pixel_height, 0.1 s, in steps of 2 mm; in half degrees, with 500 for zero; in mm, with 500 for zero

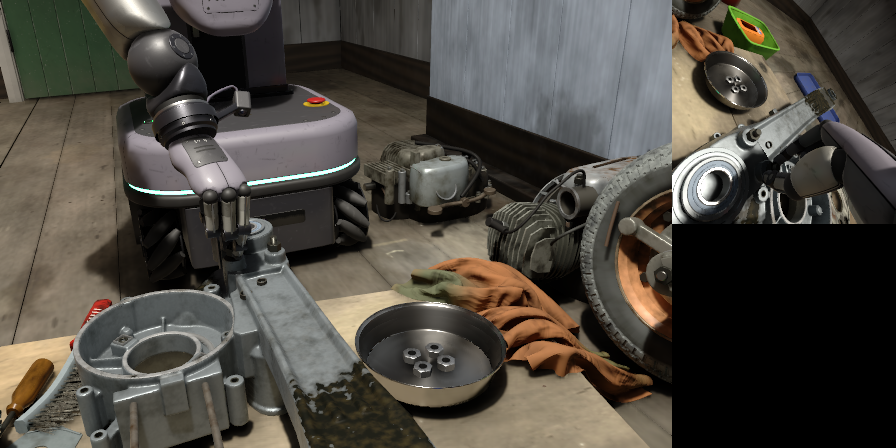R -117 256 554, 0 100 0, 56 0 -83, 3, tips 13 28 105, 13 50 105, 6 37 55, -8 34 49. Camera 465, -1 39 92, 100 4 0

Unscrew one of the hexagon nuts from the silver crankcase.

R230245105499425501497t500508497i501495499m500500500r500500500
